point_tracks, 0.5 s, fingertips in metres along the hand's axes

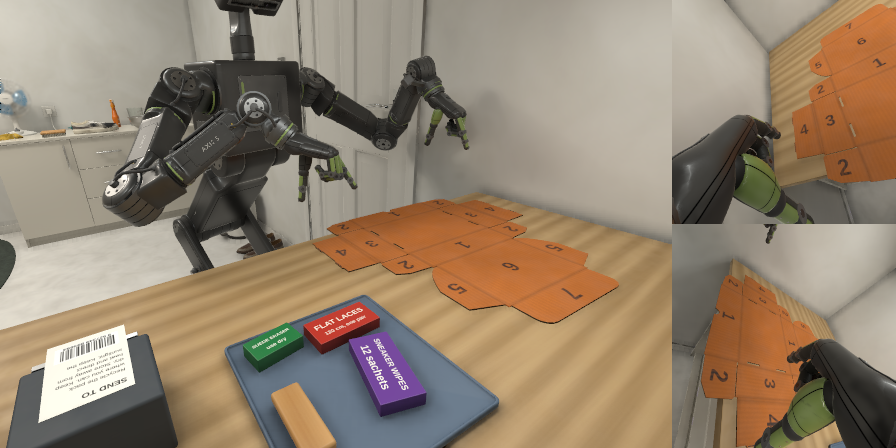R -18 -73 794, 22 93 31, 97 -23 1, 72, tips 15 -12 123, 16 105 124, 6 43 75, -10 40 66, -21 39 60. L 313 -227 1029, 3 93 38, -75 -23 63, 72, tips 15 12 123, 15 -105 124, 6 -44 75, -9 -40 67, -21 -39 60. Base. Camera 349, -3 -93 -38
0: (313.8, 134.5, 0.757)
1: (306.4, 194.4, 0.794)
2: (347.2, 184.6, 0.794)
3 thumb: (0.015, -0.012, 0.123)
4 index: (0.016, 0.105, 0.124)
5 middle: (0.006, 0.043, 0.075)
6 ring: (-0.010, 0.040, 0.066)
7 little: (-0.021, 0.039, 0.060)
10: (449.5, 97.9, 0.984)
11: (430.9, 141.2, 1.058)
12: (461.3, 144.3, 1.000)
13 thumb: (0.015, 0.012, 0.123)
14 index: (0.015, -0.105, 0.124)
15 middle: (0.006, -0.044, 0.075)
16 ring: (-0.009, -0.040, 0.067)
17 little: (-0.021, -0.039, 0.060)
base: (0.000, 0.000, 0.000)

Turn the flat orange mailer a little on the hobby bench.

0: (314.1, 134.9, 0.756)
1: (306.6, 194.8, 0.793)
2: (347.4, 185.2, 0.794)
4 index: (0.016, 0.106, 0.124)
10: (449.9, 98.2, 0.983)
11: (431.1, 141.4, 1.057)
12: (461.6, 144.6, 0.999)
14 index: (0.015, -0.106, 0.124)
16 ring: (-0.010, -0.040, 0.067)
base: (0.111, -0.085, 0.182)
